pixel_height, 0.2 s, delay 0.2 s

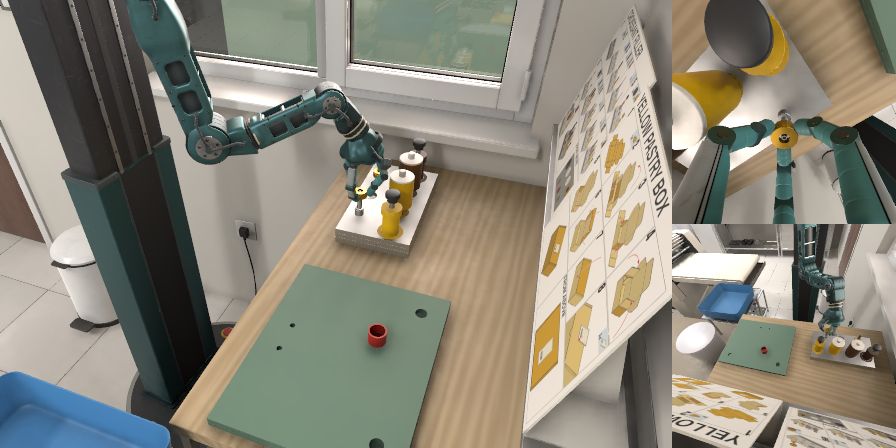R 53 699 1026, 0 100 0, -100 0 -3, 27, tips 0 -21 152, 19 11 152, -19 11 152. Base. Camera 810, 0 61 79, 100 1 0

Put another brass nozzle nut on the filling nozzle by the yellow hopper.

R359199084500500500485t500515493i481489490m519489490 B500500500
